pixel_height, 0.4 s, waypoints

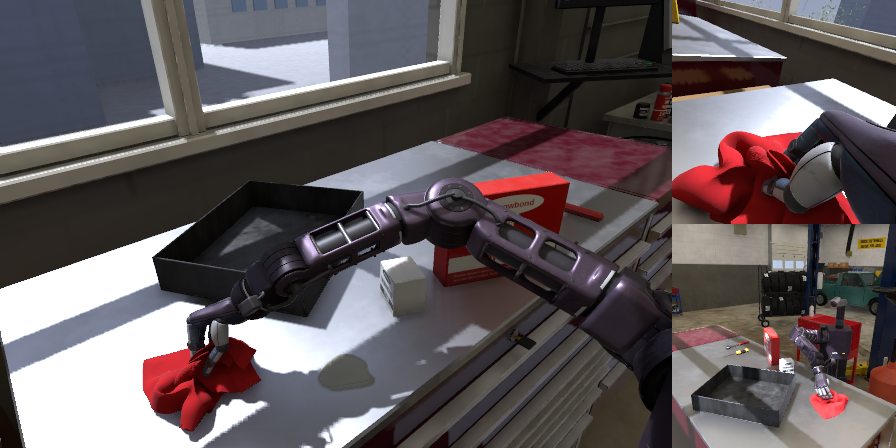R -228 496 497, -27 87 -42, -92 -12 36, 1, tips 14 24 104, 18 38 104, 3 37 105, -10 39 100, -23 40 91. Camera 534, -2 47 88, 100 4 0

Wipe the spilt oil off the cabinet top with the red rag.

R193340085500500500499t505543475i497478486m502488493r500499500l500500500
